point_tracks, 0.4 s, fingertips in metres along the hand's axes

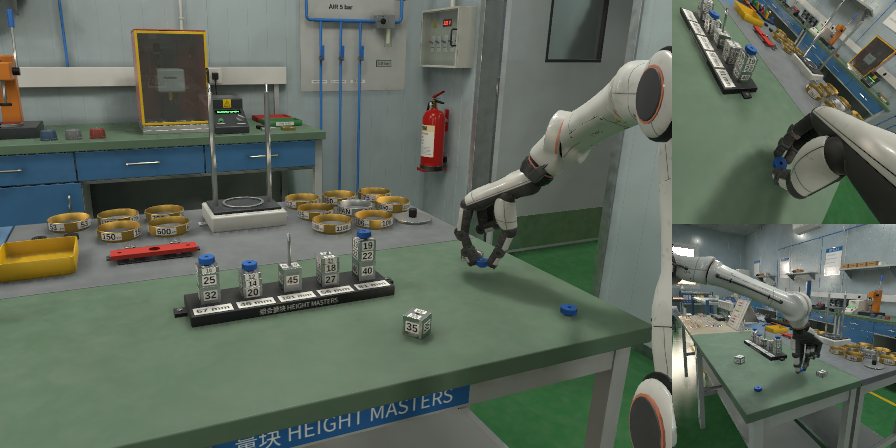R 304 68 1152, -1 96 28, -79 -18 59, 17, tips 21 48 176, 34 86 178, 8 86 178, -15 60 80, -31 59 72. Base. Camera 1219, 1 -96 -29
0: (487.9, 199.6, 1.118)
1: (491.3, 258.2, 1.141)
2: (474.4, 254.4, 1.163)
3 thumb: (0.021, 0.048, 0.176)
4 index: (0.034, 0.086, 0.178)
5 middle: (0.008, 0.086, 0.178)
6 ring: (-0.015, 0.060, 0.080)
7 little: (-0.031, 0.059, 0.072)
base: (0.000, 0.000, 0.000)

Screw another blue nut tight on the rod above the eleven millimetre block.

0: (458.1, 166.4, 1.081)
1: (458.9, 226.9, 1.109)
2: (448.7, 225.0, 1.121)
3 thumb: (0.023, 0.063, 0.172)
4 index: (0.033, 0.077, 0.176)
5 middle: (0.008, 0.080, 0.175)
6 ring: (-0.015, 0.061, 0.079)
7 little: (-0.030, 0.059, 0.072)
